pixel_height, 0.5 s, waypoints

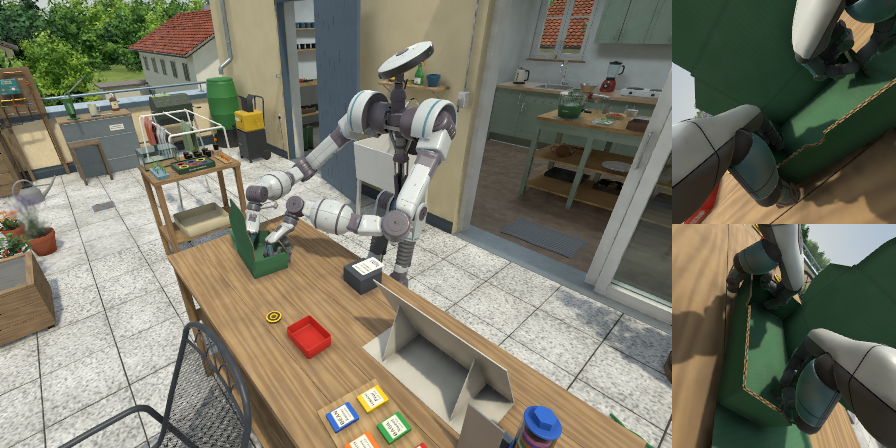R -429 903 1408, -27 96 -6, 3 -5 -100, 0, tips 19 43 132, 29 61 133, 9 57 76. L -272 899 1281, 10 95 -28, 80 9 59, 44, tips 21 -13 153, 22 -101 155, 8 -54 90. Base. Camera 934, -1 49 87, 100 2 0

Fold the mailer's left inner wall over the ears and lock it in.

R248246028501500500500t508518492i503486491m500499503 L278261029497501498513t500507500i499487499m500500505 B500500500
